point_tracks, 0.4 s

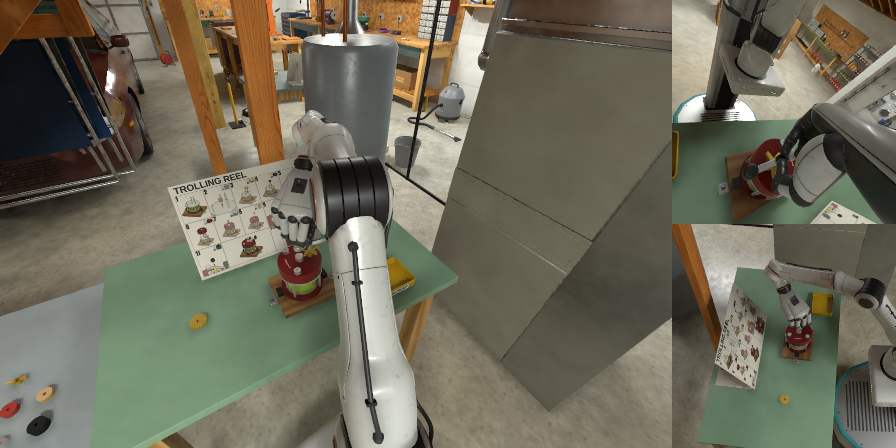R -78 50 788, -1 80 60, -26 58 -77, 1, tips 24 48 155, 26 80 158, 9 61 105, -14 57 94, -31 55 85. Base. Camera 722, 0 -77 -63
0: (304.2, 204.4, 0.716)
1: (307.7, 238.8, 0.796)
2: (305.1, 243.6, 0.780)
3: (0.024, 0.048, 0.155)
4: (0.026, 0.080, 0.158)
5: (0.009, 0.061, 0.105)
6: (-0.014, 0.057, 0.094)
7: (-0.031, 0.055, 0.085)
base: (0.000, 0.000, 0.000)

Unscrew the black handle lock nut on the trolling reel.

0: (303.9, 204.8, 0.715)
1: (306.5, 239.0, 0.796)
2: (307.1, 243.9, 0.780)
3: (0.025, 0.055, 0.153)
4: (0.027, 0.075, 0.154)
5: (0.009, 0.061, 0.099)
6: (-0.014, 0.057, 0.088)
7: (-0.029, 0.055, 0.080)
